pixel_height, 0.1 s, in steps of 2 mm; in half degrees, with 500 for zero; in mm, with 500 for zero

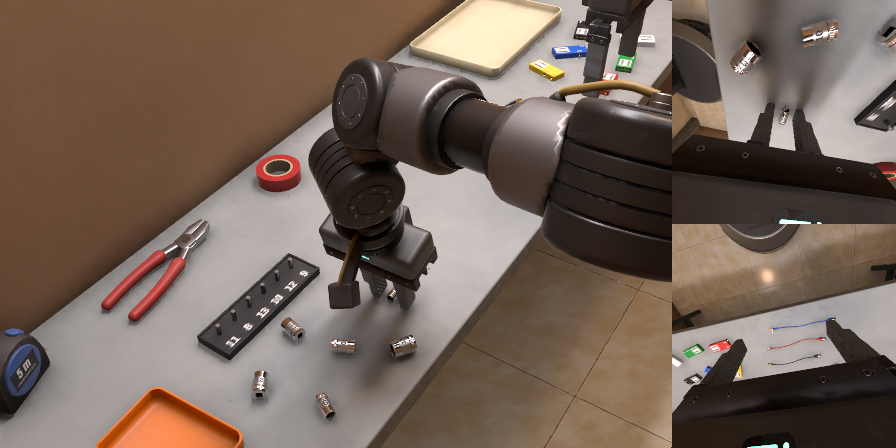R 318 486 854, 0 100 0, -59 0 -80, 110. L 27 612 598, 16 96 23, -82 0 57, 26. Camera 1429, -4 65 76, 100 6 0

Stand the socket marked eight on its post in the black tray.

R610065471 L392289408515500490500
